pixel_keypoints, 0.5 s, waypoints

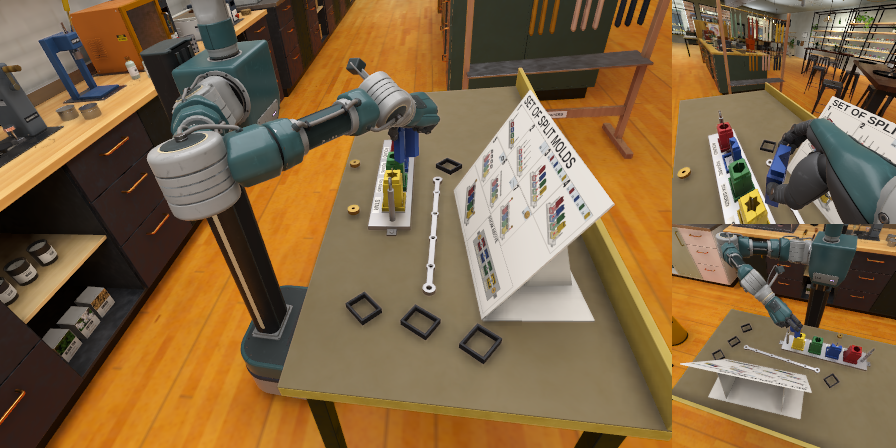R 154 -209 845, 0 32 95, 82 -54 18, 49, tips 15 15 124, 24 79 125, 6 79 125, -10 43 56, -22 42 51. Base. Camera 1481, -14 -77 -62

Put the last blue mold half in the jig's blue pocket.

R572261703547325658554308673t502527494i499486498m500488497r500499500l500500500
